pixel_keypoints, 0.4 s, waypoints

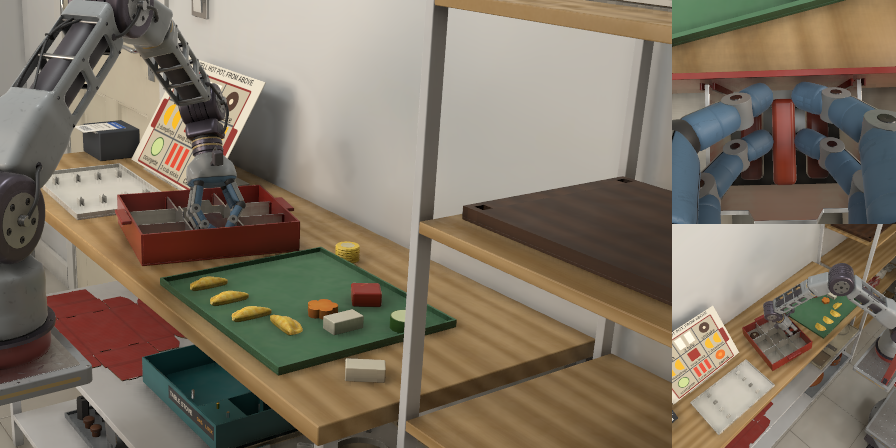R -225 12 1876, 15 97 -17, -93 8 -35, 11, tips 18 -14 146, 18 13 146, -18 15 147, -18 -16 146. Base. Camera 657, 4 -95 -31

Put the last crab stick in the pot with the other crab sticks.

R374418500393506501371509499t500495501i500506501m500504500r500497500 B500501500
